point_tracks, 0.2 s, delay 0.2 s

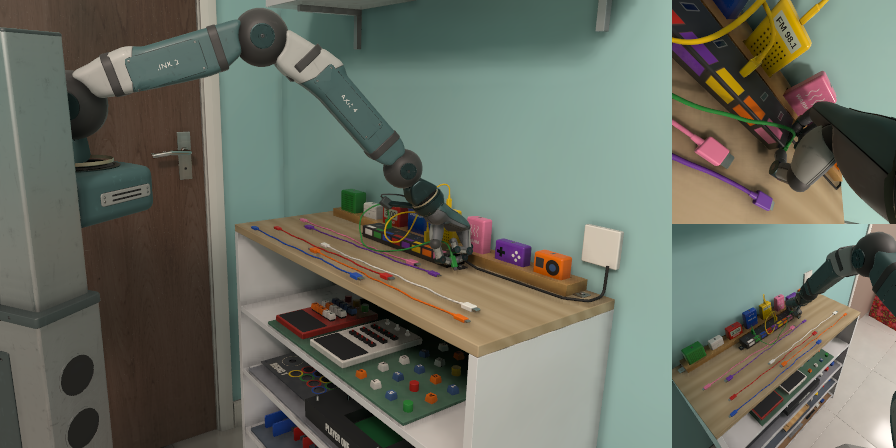R 244 86 1189, 11 99 3, 88 -11 47, 2, tips 18 33 107, 18 57 108, 7 44 67. Base. Camera 376, 1 -97 -24
0: (447.7, 207.0, 1.186)
1: (449.4, 265.7, 1.184)
2: (457.9, 264.2, 1.195)
3: (0.018, 0.033, 0.107)
4: (0.018, 0.057, 0.108)
5: (0.007, 0.044, 0.067)
base: (0.000, 0.000, 0.000)

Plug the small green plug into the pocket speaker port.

0: (448.7, 205.8, 1.183)
1: (450.9, 264.6, 1.182)
2: (458.5, 263.2, 1.191)
3: (0.019, 0.045, 0.101)
4: (0.021, 0.046, 0.101)
5: (0.007, 0.044, 0.065)
